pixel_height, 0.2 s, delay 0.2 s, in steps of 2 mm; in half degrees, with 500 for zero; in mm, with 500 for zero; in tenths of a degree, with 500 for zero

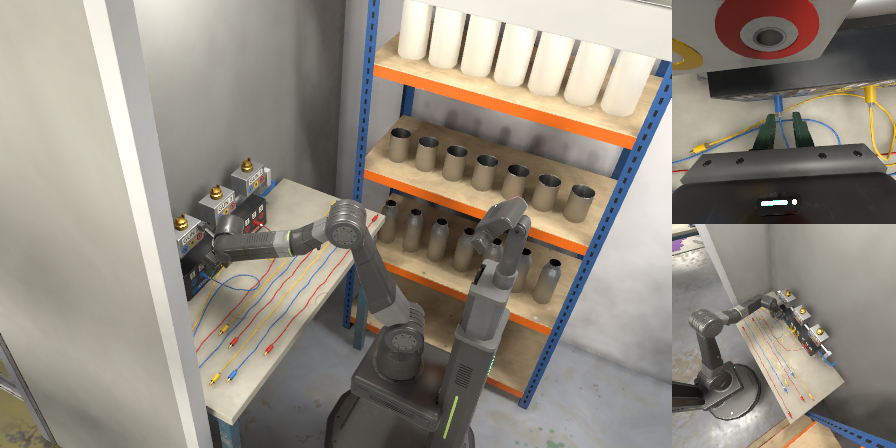R -328 1363 1324, -33 93 18, 49 0 87, 24. Base. Camera 2256, 3 66 75, 100 -4 0

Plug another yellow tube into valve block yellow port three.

R236251462500525500500 B500500500
